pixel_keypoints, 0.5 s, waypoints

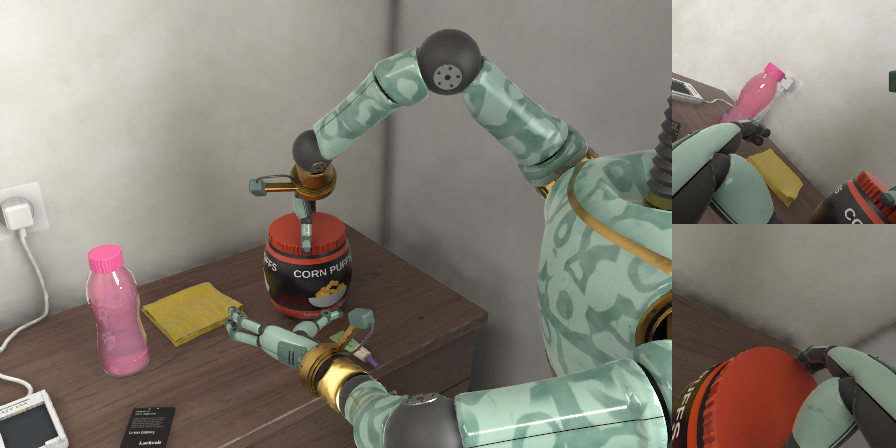R -47 16 978, -1 89 46, -3 -46 89, 81, tips 11 -32 88, 21 101 97, 3 98 99. L -69 117 845, -2 -40 92, 100 -1 2, 81, tips 13 31 89, 18 -110 90, 4 -110 91. Camera 599, 0 -89 -46

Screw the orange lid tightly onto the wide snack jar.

R514401531516526533511482530t496502502i500492504m499488502 L443705501485625501412627500t500500500i500500500m500500500
